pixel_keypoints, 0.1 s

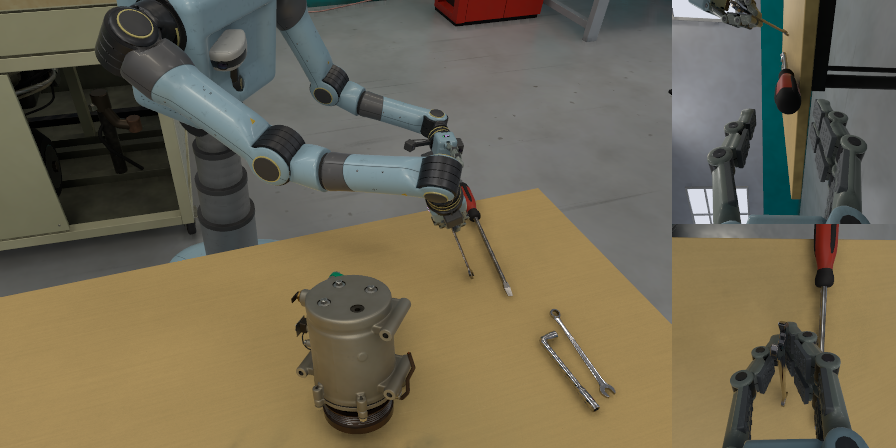R 240 -3 1151, 27 33 90, 91 -39 -13, 0. L 300 -121 1367, 12 68 -72, -2 73 68, 54. Camera 824, 1 -76 -65

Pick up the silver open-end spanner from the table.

R603469505600509502608502506 L606384500
